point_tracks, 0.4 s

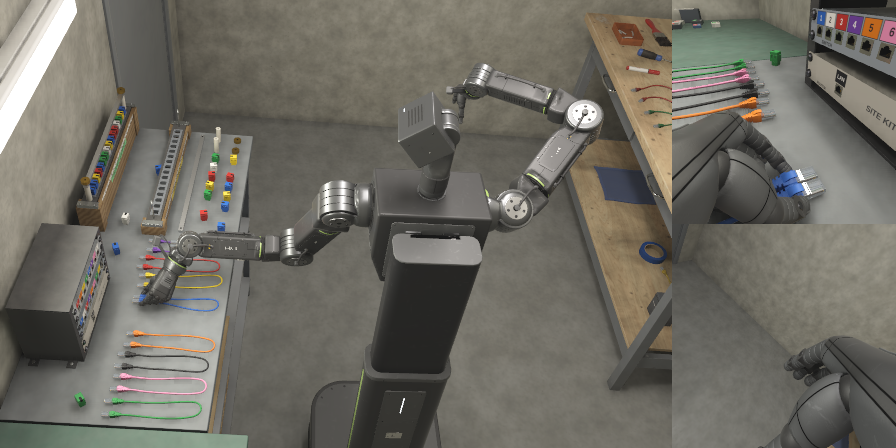R 364 -337 2106, -8 70 71, -2 -71 70, 81, tips 13 -10 103, 18 89 104, 3 90 105, -11 90 102, -24 88 86. L -532 205 1951, -70 50 51, 1 -71 70, 12, tips 13 -21 104, 12 -55 105, 6 -37 54, -8 -34 49, -18 -33 44. Base. Camera 1588, 8 -70 -71
0: (465.8, 75.4, 2.020)
1: (459.7, 119.9, 2.070)
2: (454.9, 99.6, 2.141)
3: (0.013, -0.010, 0.103)
4: (0.018, 0.089, 0.104)
5: (0.003, 0.090, 0.105)
6: (-0.011, 0.090, 0.102)
7: (-0.024, 0.088, 0.086)
10: (167.0, 277.5, 1.889)
11: (142.9, 292.8, 1.962)
12: (140.6, 302.0, 1.939)
13: (0.013, -0.021, 0.104)
14: (0.012, -0.055, 0.105)
15: (0.006, -0.037, 0.054)
16: (-0.008, -0.034, 0.049)
17: (-0.018, -0.033, 0.044)
base: (0.000, 0.000, 0.000)

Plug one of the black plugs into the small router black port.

10: (167.1, 277.6, 1.889)
11: (142.6, 294.6, 1.958)
12: (141.1, 300.3, 1.944)
13: (0.016, -0.044, 0.096)
14: (0.016, -0.033, 0.097)
15: (0.005, -0.038, 0.052)
16: (-0.008, -0.035, 0.048)
17: (-0.018, -0.034, 0.043)
